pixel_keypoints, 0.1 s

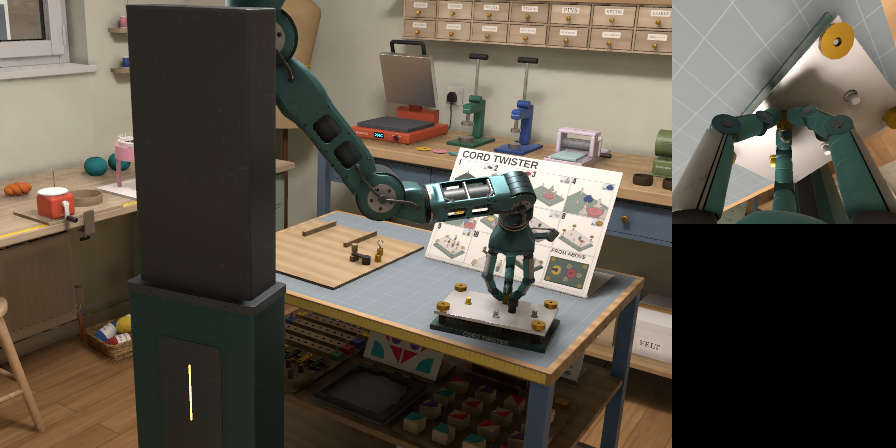R 352 142 1580, -2 96 29, -26 27 -93, 10, tips 0 -12 152, 11 6 152, -13 8 152. Base. Camera 651, 2 -96 -29

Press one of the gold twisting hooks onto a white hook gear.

R674520500669600497669604503t500515492i480490487m520488487 B500500500
